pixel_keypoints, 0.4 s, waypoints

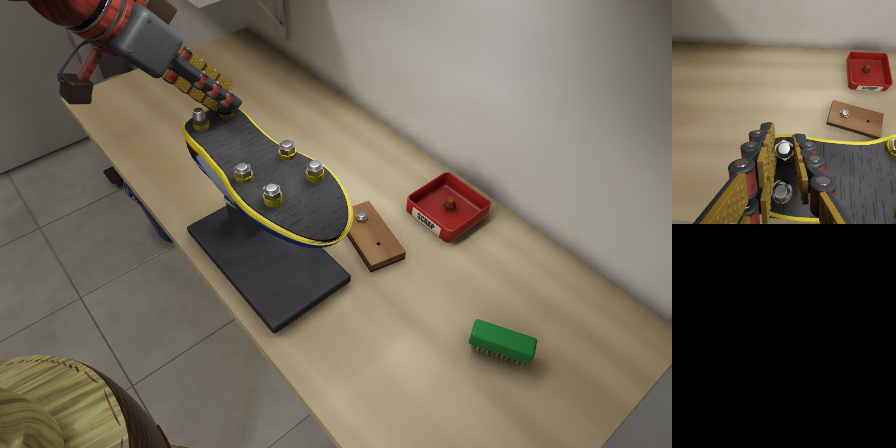R -147 -164 661, 42 22 88, 72 52 -47, 17. Camera 632, -1 -66 -75

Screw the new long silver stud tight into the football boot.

R306213535382296504387316500
